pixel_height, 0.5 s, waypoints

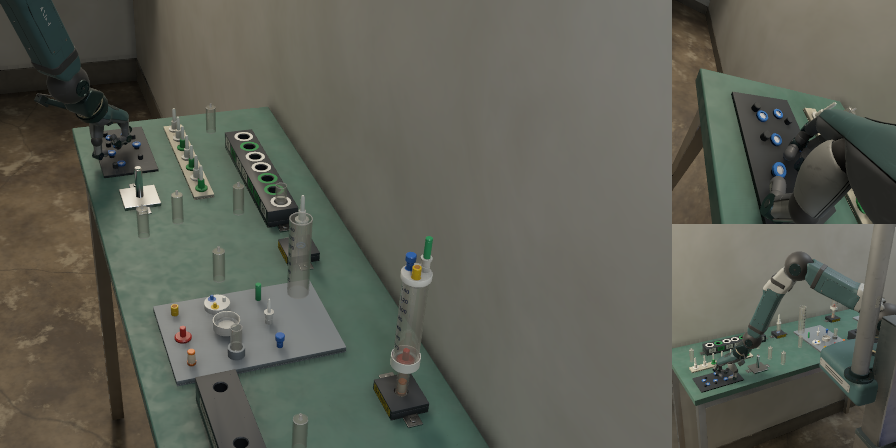R -407 967 1664, 0 100 0, 51 0 86, 14, tips 17 26 107, 17 67 108, 6 43 74. Base. Camera 980, 3 56 83, 100 -6 0

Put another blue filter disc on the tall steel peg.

R111154010500500500492t501505500i501494500m500500500
